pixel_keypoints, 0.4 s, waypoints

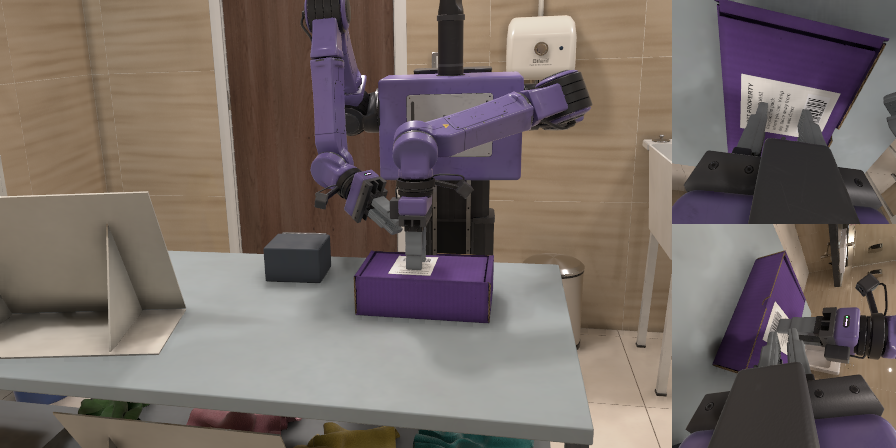R 118 -1 1363, 60 58 -54, 24 -78 -57, 13. L 149 65 1278, 3 97 24, 25 -24 94, 42. Base. Camera 493, -4 -96 -26

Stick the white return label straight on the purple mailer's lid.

R521444499555506500559487500 L581448497585535505578553488 B500500500
